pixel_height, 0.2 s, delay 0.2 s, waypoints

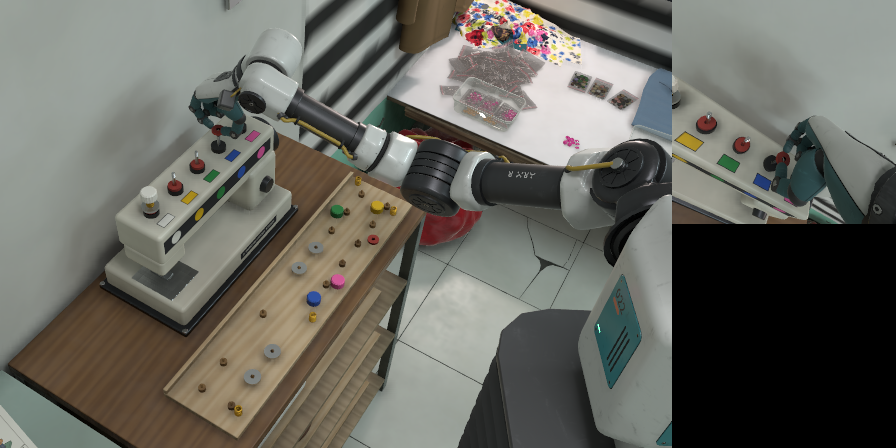R -138 951 1044, 0 100 0, -86 0 51, 9, tips 18 30 106, 18 62 108, 7 45 64, -10 43 57, -22 41 52. Base. Camera 1207, 5 75 66, 100 -7 0

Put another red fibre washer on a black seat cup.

R217131254500499499491t500502498i501495498m500500500r500500500l501499501 B500500500
